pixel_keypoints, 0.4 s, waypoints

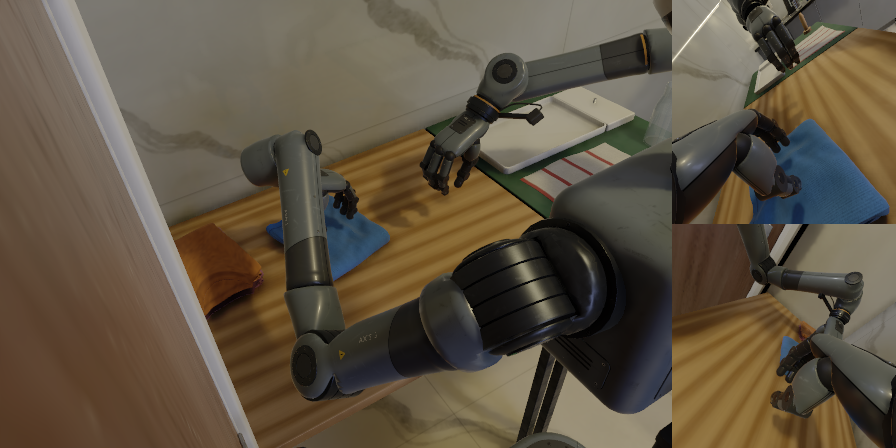R 224 -79 1039, -4 79 61, -86 28 -42, 23, tips 17 27 124, 25 66 125, 6 66 125, -14 67 121. L -2 -10 1054, 12 72 68, -75 51 -41, 47, tips 17 -15 124, 26 -78 125, 6 -78 125, -15 -79 121. Base. Camera 766, -10 -74 -66

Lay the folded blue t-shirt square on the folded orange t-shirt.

R624356500t500500500i500500500m500500500r500500500 L495428487497515483508479497t500500500i500500500m500501500r499499500 B500500500
